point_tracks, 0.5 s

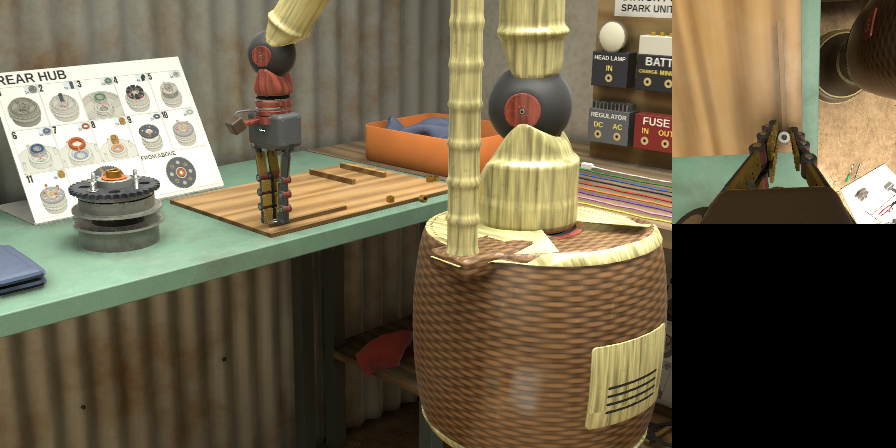R -103 -21 1659, 2 96 27, 66 19 -73, 18. Base. Camera 1306, -1 -96 -27
0: (274.3, 144.4, 1.627)
1: (270.3, 209.2, 1.673)
2: (283.5, 213.1, 1.645)
base: (0.000, 0.000, 0.000)

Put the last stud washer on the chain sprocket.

0: (273.9, 136.2, 1.622)
1: (270.3, 201.5, 1.668)
2: (283.5, 205.0, 1.643)
